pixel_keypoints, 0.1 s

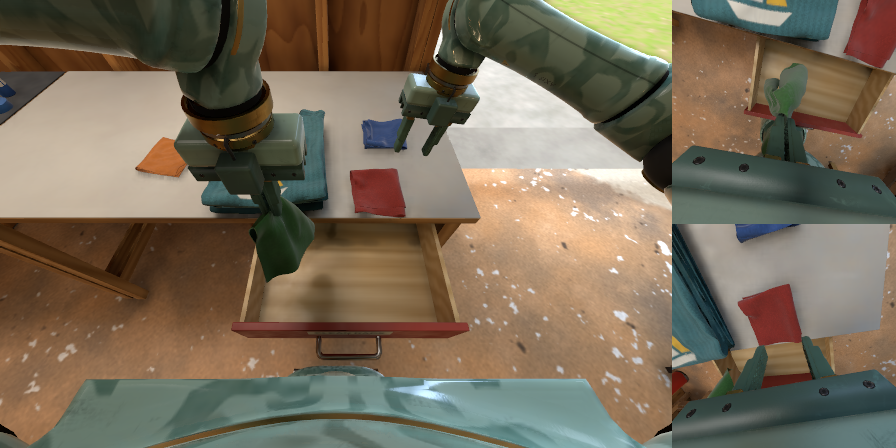R 153 -154 472, -15 53 84, 99 8 12, 49. L -87 -25 319, 1 53 85, 100 -1 0, 3. Base. Head 0 57. Camera 1289, 0 -54 -84

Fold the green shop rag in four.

R607292499 L387309439436440468415441466 B500500500 E500499
